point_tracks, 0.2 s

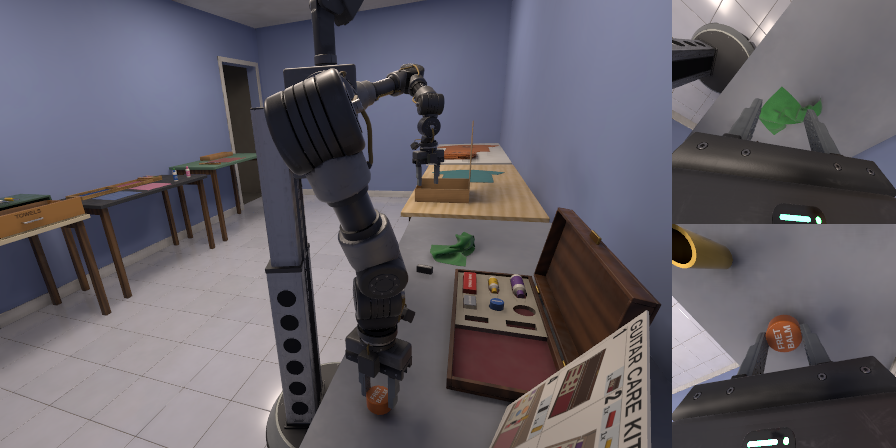R 81 318 646, 6 95 32, 83 13 -55, 45. L 359 -166 1349, 7 95 32, 98 -13 18, 59. Base. Camera 546, -6 -95 -32
0: (376.7, 339.0, 0.608)
1: (363.0, 386.0, 0.664)
2: (394.1, 399.8, 0.628)
10: (427.3, 149.5, 1.311)
11: (436.1, 179.5, 1.356)
12: (417.3, 181.6, 1.341)
base: (0.000, 0.000, 0.000)

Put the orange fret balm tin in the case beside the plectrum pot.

0: (387.7, 319.5, 0.612)
1: (375.5, 368.7, 0.666)
2: (402.3, 379.5, 0.635)
10: (427.2, 149.5, 1.311)
11: (436.0, 179.4, 1.356)
12: (417.2, 181.6, 1.342)
